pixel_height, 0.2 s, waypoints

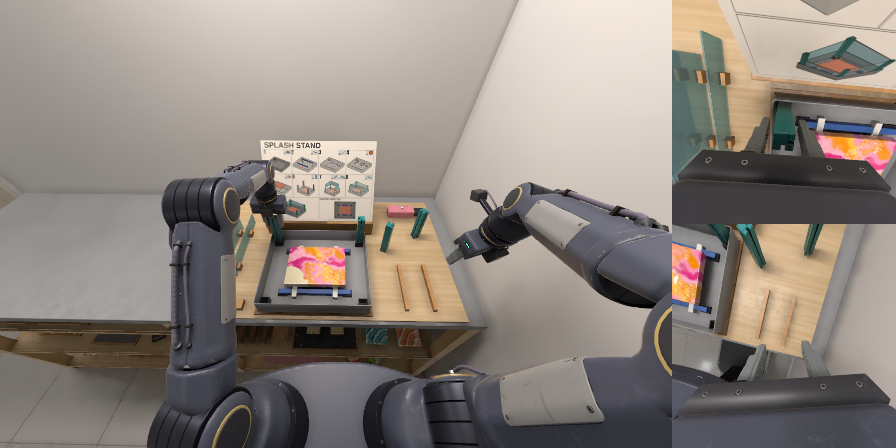R 319 474 329, -7 97 23, 95 0 32, 50. L -224 601 559, 0 100 0, 100 0 -1, 39. Base. Head 0 47. Camera 731, 0 73 68, 100 0 0

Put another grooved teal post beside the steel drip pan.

R452250251498493498500 L273220145500500500503 B500500500
